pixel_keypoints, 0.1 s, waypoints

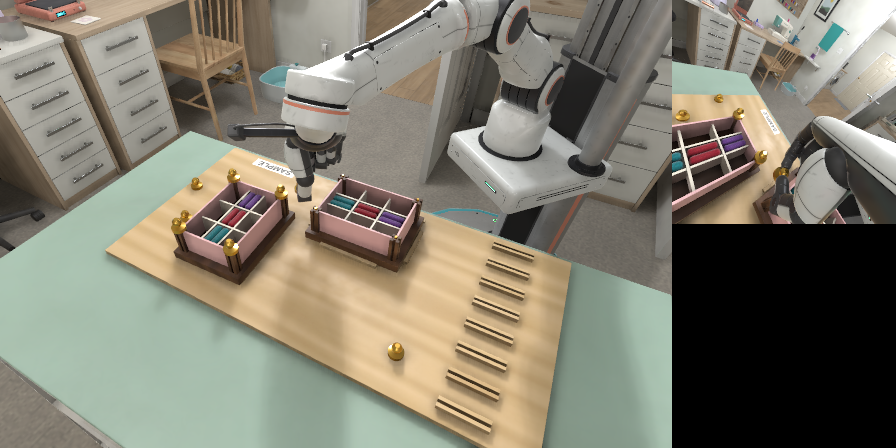R -64 -70 800, -3 71 70, -9 -70 70, 3, tips 25 48 154, 26 81 156, 9 64 89, -14 61 80, -31 59 72. Camera 632, 1 -71 -70

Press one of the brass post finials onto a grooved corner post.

R476383495478464498476455493t501511496i502490495m500499501r500500500l501500500
